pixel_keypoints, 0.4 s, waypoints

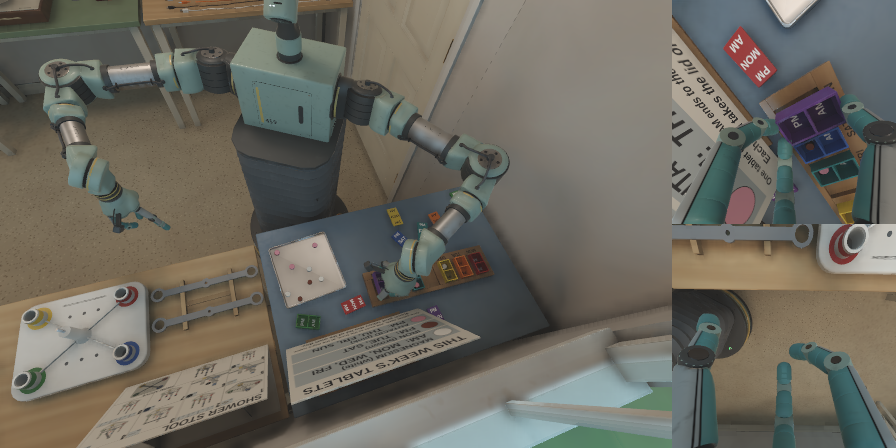R -595 -10 930, -7 46 88, -98 -22 3, 62, tips 0 -85 146, 13 8 147, -14 8 147. L 152 202 917, -17 52 83, -24 -84 48, 54, tips 0 75 147, 13 -6 147, -14 -6 147. Base. Camera 959, 7 -47 -88

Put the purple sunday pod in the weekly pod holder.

R282462500316497500292489500t500501500i500500500m500500500 L563581507547591502554619509t500479503i498513496m502514496 B500500500
